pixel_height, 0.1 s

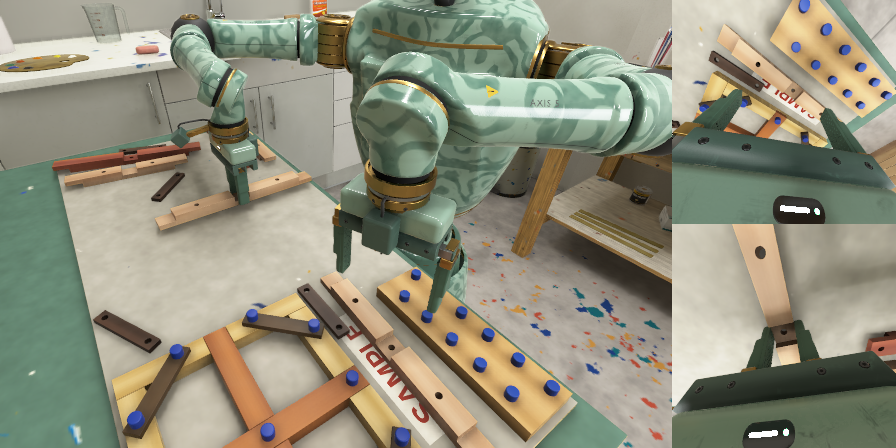R -187 417 655, 0 100 1, -57 -1 82, 30. L 65 331 332, 0 100 0, 85 0 -53, 110. Base. Camera 454, 1 60 80, 100 -1 0

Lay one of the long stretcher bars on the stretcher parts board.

R239193035500500500490 L386279123
